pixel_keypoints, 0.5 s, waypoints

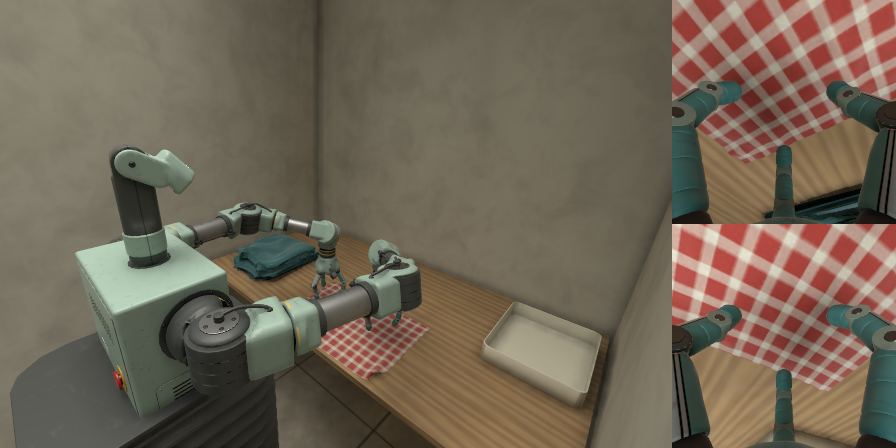R 141 313 1033, -2 93 36, 69 -25 68, 85, tips 0 -51 147, 44 26 147, -44 25 147. L -34 252 1187, -2 93 36, -69 24 -68, 85, tips 0 51 147, 44 -25 146, -44 -25 147. Base. Camera 1531, 2 -93 -36

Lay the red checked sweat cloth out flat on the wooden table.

R544597507531657501553632512t500491500i508505500m492505500 L491560506479611500502592510t500509500i508495500m492495500 B500500500
